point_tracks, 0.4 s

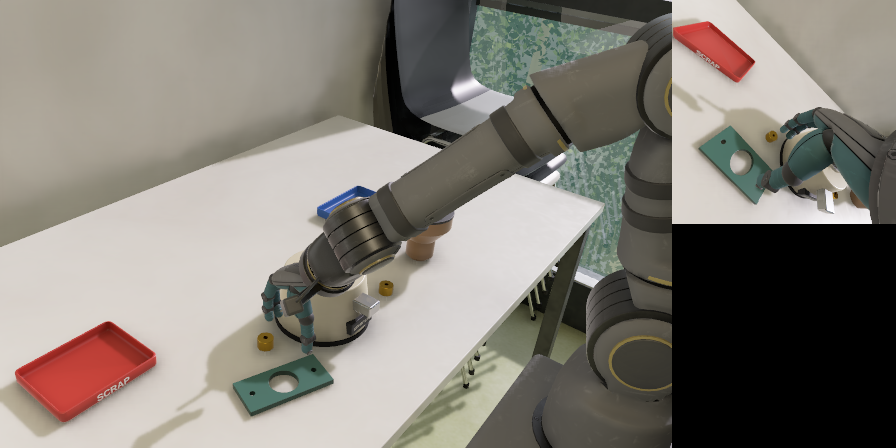R -58 131 780, -6 86 50, -59 -44 68, 64, tips 13 1 105, 20 78 106, 5 78 105. Base. Camera 1334, 6 -86 -50
0: (291.3, 246.6, 0.720)
1: (307.7, 346.1, 0.752)
2: (271.5, 309.3, 0.809)
3: (0.013, 0.001, 0.105)
4: (0.020, 0.078, 0.106)
5: (0.005, 0.078, 0.105)
base: (0.000, 0.000, 0.000)

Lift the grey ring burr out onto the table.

0: (316.4, 170.3, 0.758)
1: (335.7, 266.5, 0.793)
2: (290.0, 239.9, 0.842)
3: (0.013, 0.000, 0.104)
5: (0.006, 0.079, 0.105)
